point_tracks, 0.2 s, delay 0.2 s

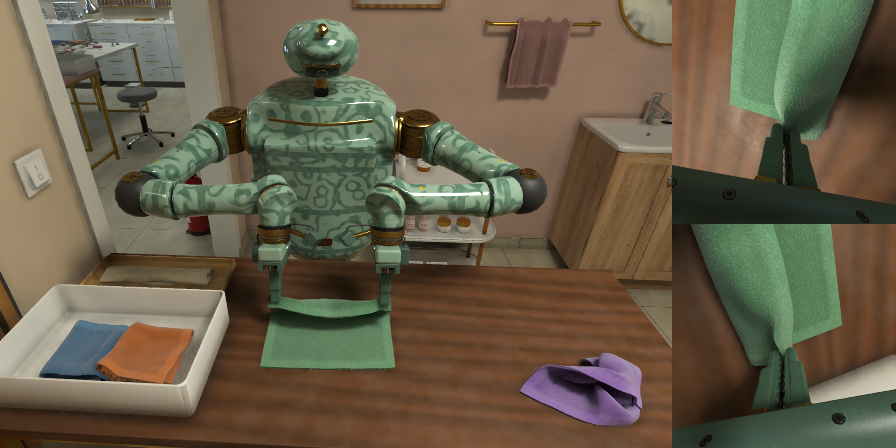R -126 150 921, -1 97 25, -5 25 -97, 4. L 101 154 913, -1 97 24, 4 -24 97, 4. Base. Camera 686, 0 -86 -51
0: (273.9, 239.6, 0.891)
1: (276.2, 292.0, 0.932)
2: (274.1, 296.6, 0.909)
10: (385.7, 241.5, 0.884)
11: (383.0, 294.2, 0.925)
12: (383.7, 299.0, 0.901)
base: (0.000, 0.000, 0.000)

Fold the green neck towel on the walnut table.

0: (271.5, 276.7, 0.877)
1: (271.7, 334.2, 0.893)
2: (269.6, 337.4, 0.871)
10: (386.0, 276.6, 0.876)
11: (383.5, 334.0, 0.893)
12: (384.3, 337.5, 0.869)
